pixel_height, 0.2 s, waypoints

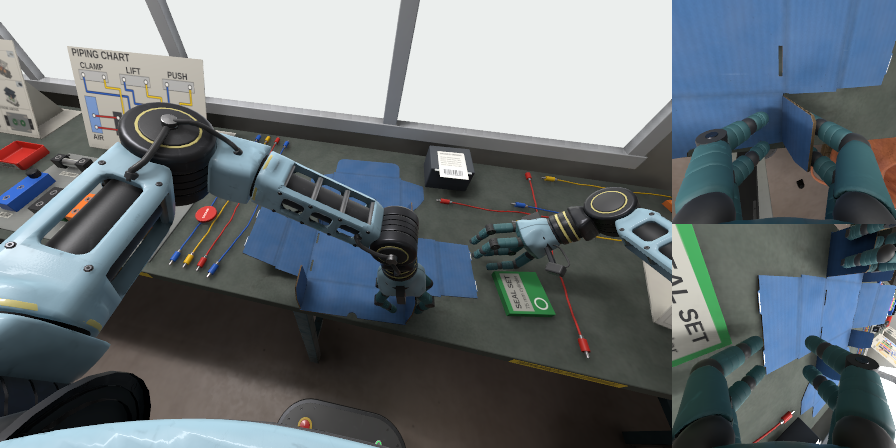R 333 520 327, -66 74 9, -73 -67 10, 43, tips 19 -29 131, 19 30 131, -19 29 131, -19 -29 131. L 140 535 223, 25 97 -4, 96 -25 -14, 32, tips 19 24 131, 19 -24 131, -19 -24 131, -19 24 131. Base. Head 11 52. Camera 578, 0 79 62, 100 0 0

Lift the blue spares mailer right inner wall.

R483252057500500500501t500499500i500500500m500500500r500499499 L404299043500500500492t500495500i500504500m500503500r500496500 B500500500
